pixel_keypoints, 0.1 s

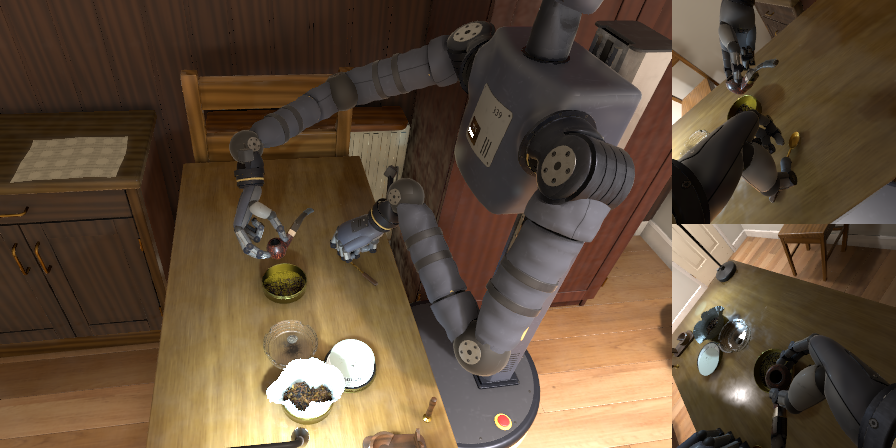R -135 46 1046, 68 73 8, -72 69 -10, 35, tips 15 21 124, 24 70 125, 7 71 125, -10 43 56, -22 42 51. L 43 68 1108, 6 65 75, 100 -5 -4, 10, tips 17 -28 106, 18 -62 106, 6 -43 73, -10 -40 65, -21 -39 59. Camera 822, 5 -74 -67

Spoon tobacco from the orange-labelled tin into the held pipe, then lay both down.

R398470500443521499430540501t503535488i497481494m499482494r500500500l501499501 L522497493524544499515545496t500494499i500504499m500500499r500500499l500500499
